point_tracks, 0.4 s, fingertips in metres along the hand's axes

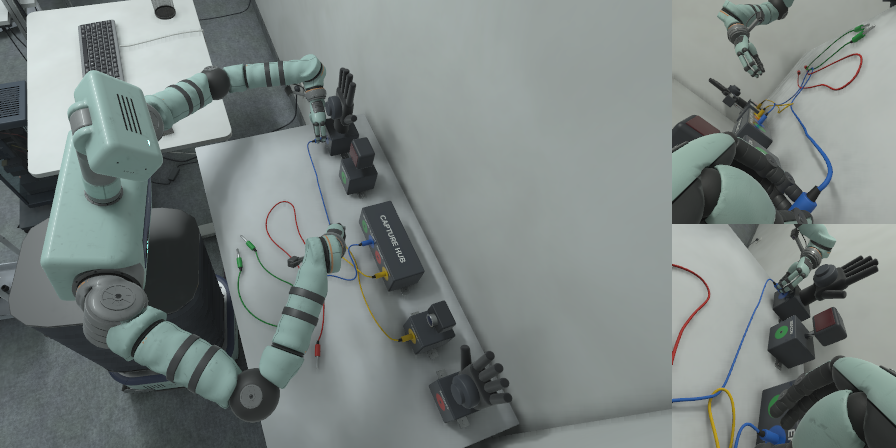R 5 58 1056, 17 46 87, 15 -88 44, 23, tips 13 22 104, 18 57 106, 3 57 106. L -54 -269 1335, 4 72 69, -28 -66 70, 7, tips 14 -28 105, 18 -48 105, 4 -47 106. Base. Camera 1872, 8 -50 -86
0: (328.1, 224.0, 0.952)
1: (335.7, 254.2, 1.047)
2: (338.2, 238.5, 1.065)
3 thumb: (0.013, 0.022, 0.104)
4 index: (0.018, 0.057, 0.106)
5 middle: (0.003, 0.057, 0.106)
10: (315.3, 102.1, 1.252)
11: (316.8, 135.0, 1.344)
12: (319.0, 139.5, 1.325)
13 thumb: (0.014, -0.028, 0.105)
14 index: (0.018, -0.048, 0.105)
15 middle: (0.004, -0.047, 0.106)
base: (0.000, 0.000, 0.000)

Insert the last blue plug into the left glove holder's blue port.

0: (328.5, 224.1, 0.952)
1: (335.9, 254.2, 1.047)
2: (338.5, 238.5, 1.066)
4 index: (0.018, 0.058, 0.106)
5 middle: (0.003, 0.057, 0.105)
10: (311.7, 103.2, 1.250)
11: (315.9, 135.4, 1.345)
12: (319.3, 140.0, 1.324)
13 thumb: (0.014, -0.027, 0.105)
14 index: (0.018, -0.049, 0.105)
15 middle: (0.004, -0.049, 0.106)
